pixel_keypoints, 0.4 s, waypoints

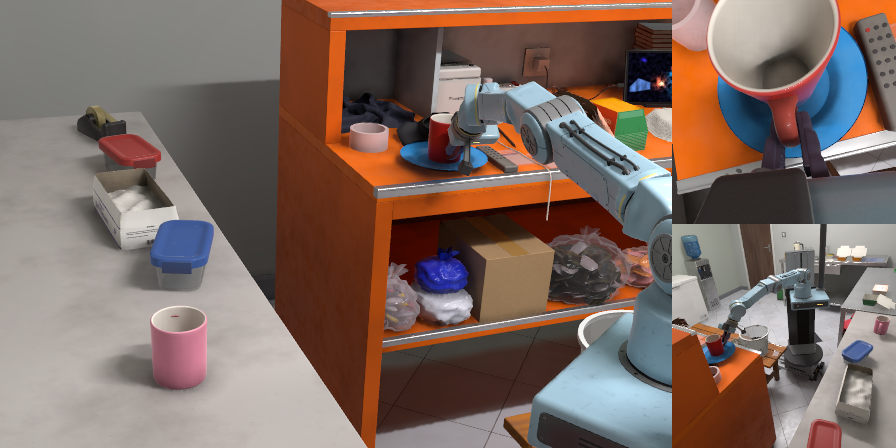R 257 -165 2079, -21 40 89, 96 -7 26, 14. Base. Camera 1601, 5 -92 -39

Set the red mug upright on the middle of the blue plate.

R631353501609393502617392500 B500500500
